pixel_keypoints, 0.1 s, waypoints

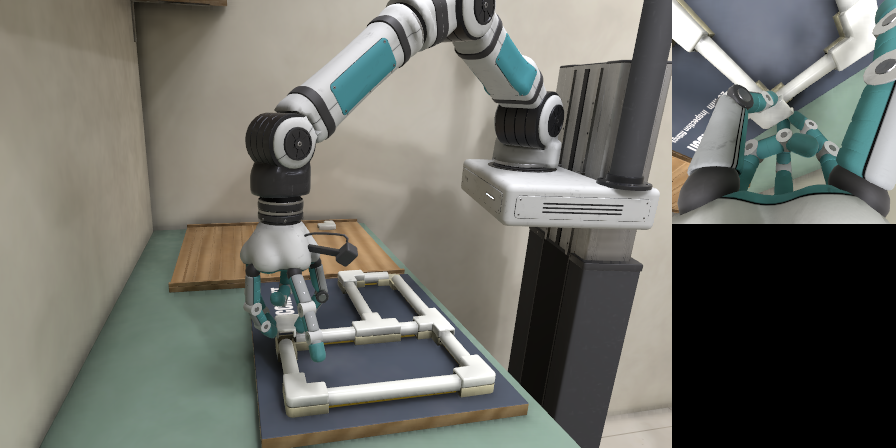R -77 139 640, -3 97 24, -98 2 -18, 22, tips 0 -26 147, 111 -36 130, 8 13 147, -10 13 148, 20 6 93. Base. Camera 387, 3 -96 -28

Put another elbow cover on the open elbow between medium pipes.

R445529502455651501435652505t500509496i501500499m497495497r505493496l500500500 B501500500
